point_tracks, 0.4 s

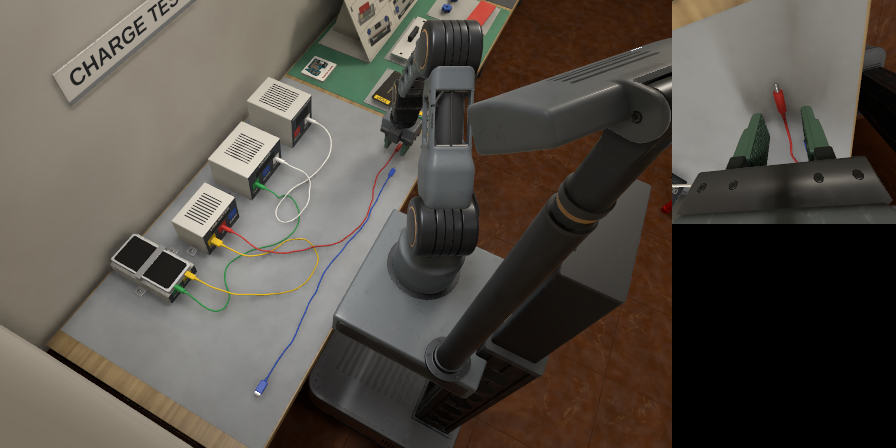R 170 -219 1334, -4 52 85, 84 48 -25, 39. Base. Camera 1050, 4 -52 -85
0: (403.2, 113.1, 1.231)
1: (387.0, 139.5, 1.341)
2: (405.7, 148.8, 1.326)
base: (0.000, 0.000, 0.000)

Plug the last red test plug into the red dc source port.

0: (401.5, 119.0, 1.251)
1: (388.8, 146.0, 1.358)
2: (401.0, 152.1, 1.349)
